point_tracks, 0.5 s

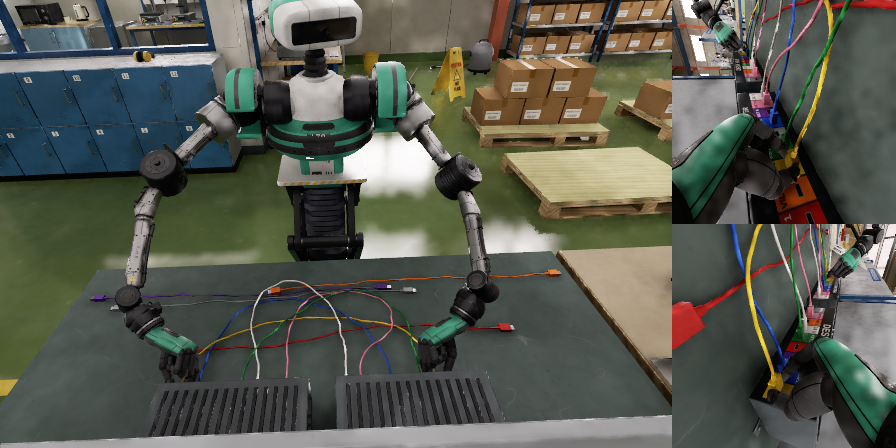R -341 357 799, 6 98 -17, 99 -4 9, 5, tips 21 33 124, 16 62 125, 7 45 63, -10 44 55, -22 42 51. L 221 334 799, 1 99 -15, 100 -1 -6, 5, tips 20 -33 124, 16 -61 125, 7 -45 63, -10 -43 56, -22 -41 51. Base. Camera 795, -3 -81 -59
0: (179.2, 329.9, 0.819)
1: (172.5, 387.2, 0.798)
2: (184.4, 386.3, 0.800)
3: (0.021, 0.033, 0.124)
4: (0.016, 0.062, 0.125)
5: (0.007, 0.045, 0.063)
6: (-0.010, 0.044, 0.055)
7: (-0.022, 0.042, 0.051)
10: (433.9, 319.8, 0.817)
11: (442.4, 376.5, 0.798)
12: (430.6, 376.4, 0.799)
13: (0.020, -0.033, 0.124)
14: (0.016, -0.061, 0.125)
15: (0.007, -0.045, 0.063)
16: (-0.010, -0.043, 0.056)
17: (-0.022, -0.041, 0.051)
base: (0.000, 0.000, 0.000)

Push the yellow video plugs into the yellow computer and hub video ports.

0: (178.8, 336.0, 0.809)
1: (172.4, 394.2, 0.787)
2: (182.1, 393.5, 0.789)
3: (0.021, 0.070, 0.106)
4: (0.023, 0.027, 0.107)
5: (0.007, 0.044, 0.063)
6: (-0.010, 0.043, 0.056)
7: (-0.021, 0.042, 0.051)
10: (435.5, 323.2, 0.811)
11: (442.9, 380.3, 0.792)
12: (433.5, 380.2, 0.793)
13: (0.020, -0.067, 0.107)
14: (0.023, -0.025, 0.105)
16: (-0.010, -0.043, 0.055)
17: (-0.021, -0.041, 0.052)
